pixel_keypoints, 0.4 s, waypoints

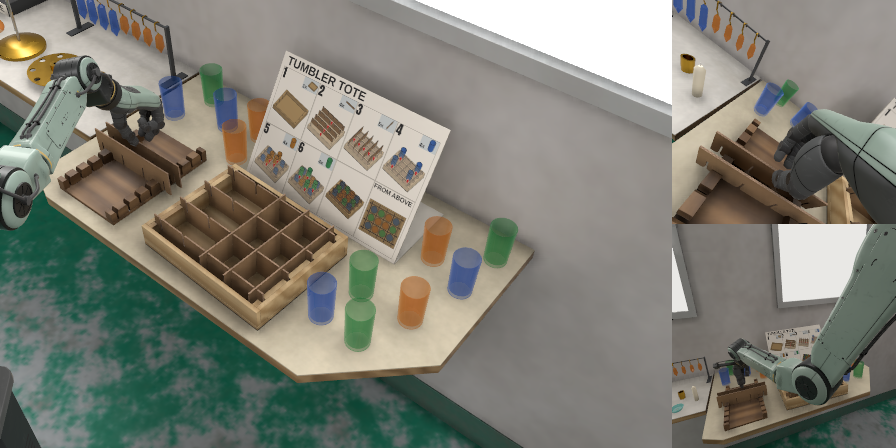R -438 -198 1658, -4 70 72, 63 -54 56, 12, tips 19 40 148, 31 72 150, 8 72 150, -13 48 80. Base. Camera 1160, 3 -70 -72

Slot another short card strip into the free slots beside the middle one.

R297314511300384511312374511t500500500i500500501m500500500r500500500 B500500500
